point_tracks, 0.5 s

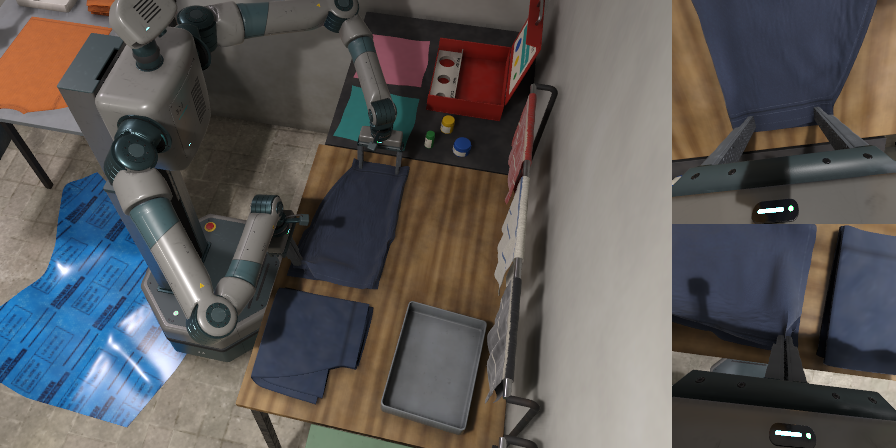R -114 106 1822, 26 57 78, -22 82 -53, 2. L 143 -189 2045, 2 55 84, -98 -17 14, 109. Base. Camera 2436, -2 -54 -84
0: (282.9, 236.5, 1.728)
1: (297.1, 255.8, 1.828)
2: (295.2, 262.3, 1.816)
10: (379.6, 142.0, 1.945)
11: (359.0, 162.7, 2.054)
12: (397.6, 169.0, 2.036)
base: (0.000, 0.000, 0.000)

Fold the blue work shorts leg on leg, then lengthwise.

0: (282.0, 237.2, 1.733)
1: (295.6, 256.9, 1.833)
2: (293.9, 262.7, 1.822)
10: (379.5, 142.4, 1.947)
11: (359.0, 163.1, 2.056)
12: (397.5, 169.2, 2.038)
